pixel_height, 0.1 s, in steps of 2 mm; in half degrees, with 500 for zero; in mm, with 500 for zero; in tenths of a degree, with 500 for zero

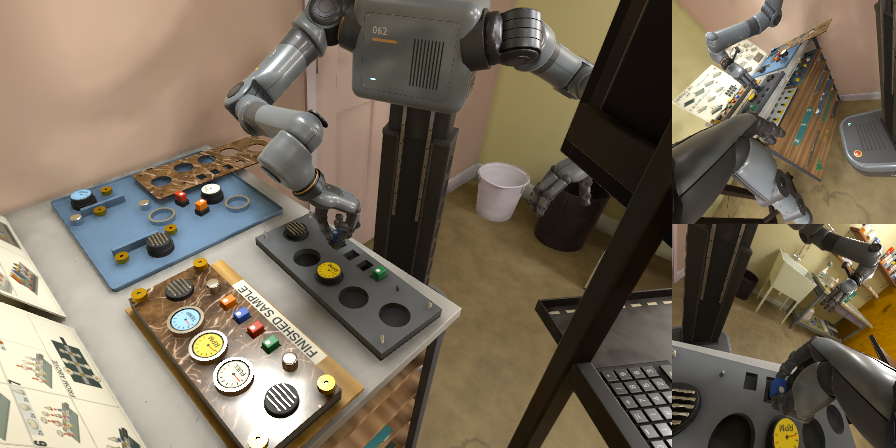R 11 564 723, 0 100 -1, 96 0 27, 11, tips 16 30 123, 25 65 125, 6 52 124, -14 43 56. L 496 531 800, 0 100 0, 100 0 8, 96, tips 17 13 122, 29 -106 123, 6 -107 125, -18 -107 121. Base. Camera 1533, 1 60 80, 100 -1 0

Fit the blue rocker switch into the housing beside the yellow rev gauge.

R347236479500488500489t503521493i499484495m500495498r500500500 L559201501 B500500500
